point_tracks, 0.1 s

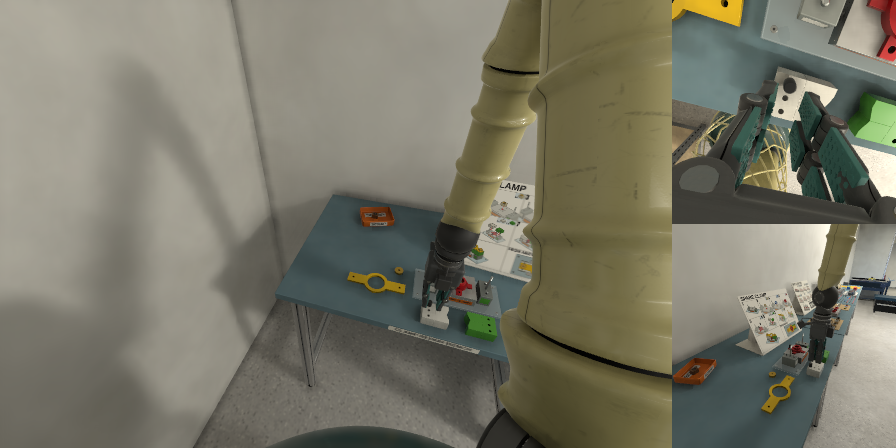R 261 199 722, 0 78 63, 95 19 -24, 24. Base. Camera 698, 0 -78 -63
0: (443.2, 266.9, 0.646)
1: (423.5, 294.8, 0.727)
2: (440.3, 298.9, 0.717)
base: (0.000, 0.000, 0.000)

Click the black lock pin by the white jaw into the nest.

0: (443.2, 267.7, 0.648)
1: (423.5, 295.4, 0.729)
2: (440.2, 299.5, 0.719)
